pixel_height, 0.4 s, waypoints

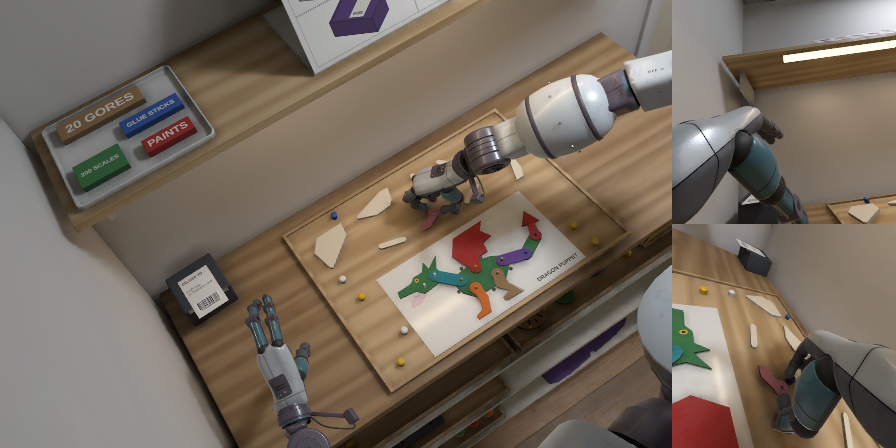R 20 1378 932, 0 100 0, -96 0 29, 16, tips 24 32 133, 26 83 135, 9 54 93. L -298 1231 583, -9 40 91, 42 85 -33, 119, tips 22 14 152, 30 -130 154, 6 -130 154. Base. Camera 1402, -13 83 55, 99 16 0

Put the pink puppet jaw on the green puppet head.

R433211014500500500493t500505500i500495500m500500500 L283326170i500500500m500500500 B500500500
